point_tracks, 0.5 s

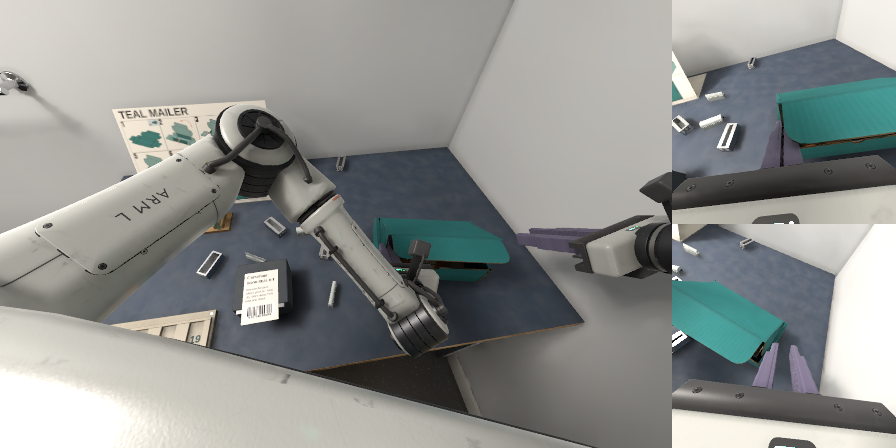R 404 26 464, -12 -2 99, 94 -32 11, 22. L 119 63 546, 5 -28 96, 100 5 -3, 2. Base. Head 12 52. Camera 561, 0 -61 -79
0: (606.6, 241.7, 0.345)
1: (521.5, 239.1, 0.462)
2: (538.5, 232.4, 0.467)
10: (394.1, 272.7, 0.430)
11: (388.4, 248.9, 0.545)
12: (379.4, 248.4, 0.546)
base: (0.000, 0.000, 0.000)
head: (0.209, 0.909)

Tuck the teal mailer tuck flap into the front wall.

0: (589.2, 202.9, 0.338)
1: (501.5, 232.2, 0.441)
2: (523.9, 210.0, 0.465)
10: (394.1, 273.0, 0.431)
11: (388.1, 248.9, 0.546)
12: (379.8, 248.5, 0.546)
head: (0.207, 0.907)
